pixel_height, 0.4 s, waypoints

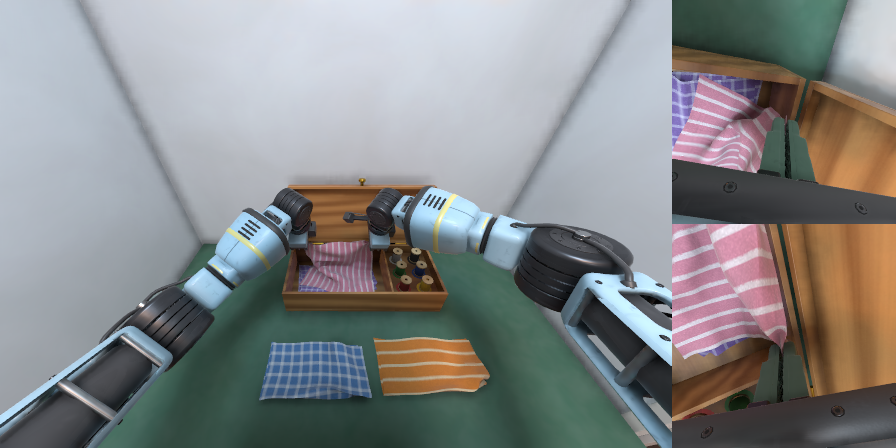R 116 483 518, 0 92 40, 0 -40 92, 2. L -100 480 520, 0 91 41, 1 -41 91, 2. Base. Head 0 38. Camera 609, 0 62 79, 100 0 0

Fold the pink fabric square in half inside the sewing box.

R372243124502500500498 L303242127501500500498 B500500500 E499500
